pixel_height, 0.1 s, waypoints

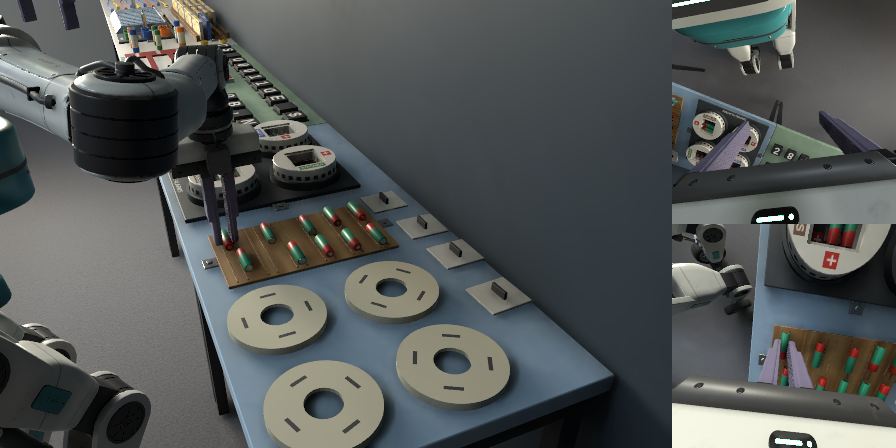R -183 468 773, 1 100 0, 92 -1 38, 13. L -525 198 1094, 0 100 0, -81 0 59, 128. Base. Camera 483, -1 51 86, 100 2 0

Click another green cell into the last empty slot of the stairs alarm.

R222217038500501500487 L048017285 B500500500
